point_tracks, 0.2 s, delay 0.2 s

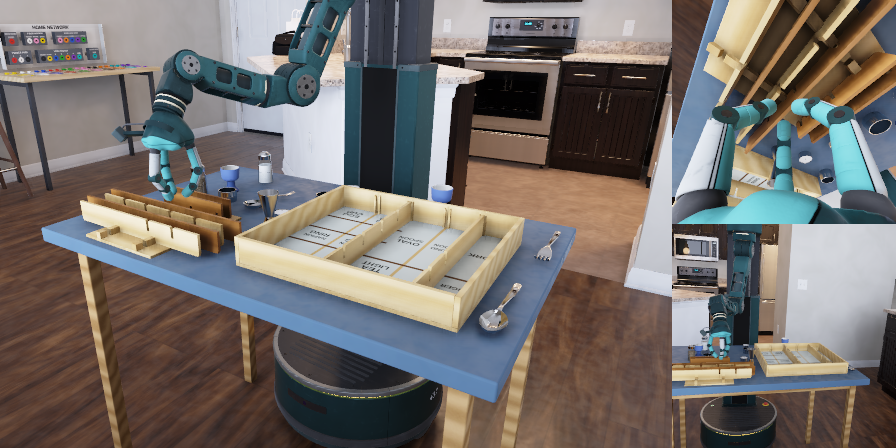R -327 -68 1065, 2 92 38, 41 -35 84, 22, tips 0 -19 152, 17 10 152, -17 10 152. Base. Camera 415, 1 -93 -36
0: (166.5, 131.3, 1.019)
1: (167.6, 192.7, 1.047)
2: (181.4, 186.5, 1.082)
3: (0.000, -0.019, 0.152)
4: (0.017, 0.010, 0.152)
5: (-0.017, 0.010, 0.152)
base: (0.000, 0.000, 0.000)

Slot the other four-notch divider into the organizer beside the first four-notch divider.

0: (150.8, 133.6, 1.040)
1: (149.5, 193.6, 1.067)
2: (166.0, 188.4, 1.100)
